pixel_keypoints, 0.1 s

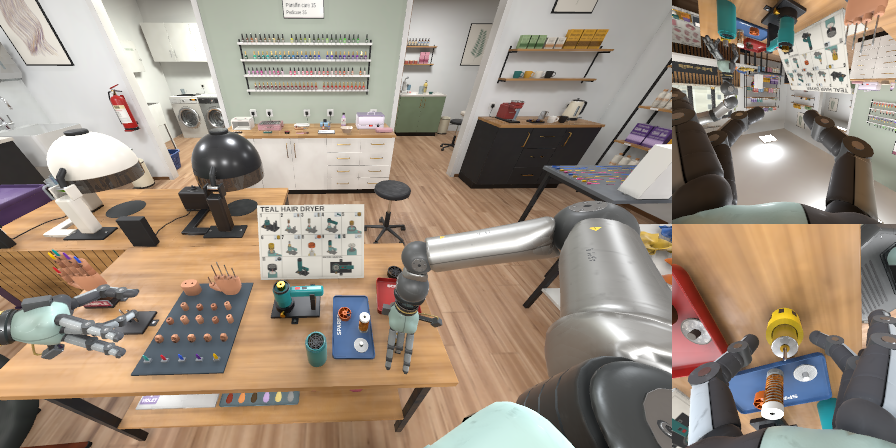R 186 337 678, 1 81 59, -24 57 -79, 57, tips 0 -38 144, 23 91 138, 0 36 146, -23 93 137. L -456 176 491, 78 -3 62, -55 -50 67, 44, tips 0 31 145, 23 -101 131, 0 -30 147, -23 -101 131. Base. Head -24 36. Camera 727, 0 -80 -59

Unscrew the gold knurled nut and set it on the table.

R569620470561637479562678466t500500500i500510492m500500501r500508494 L206642499294601504292636495t500500500i500498498m500500500r500498498 B500500500 E501500
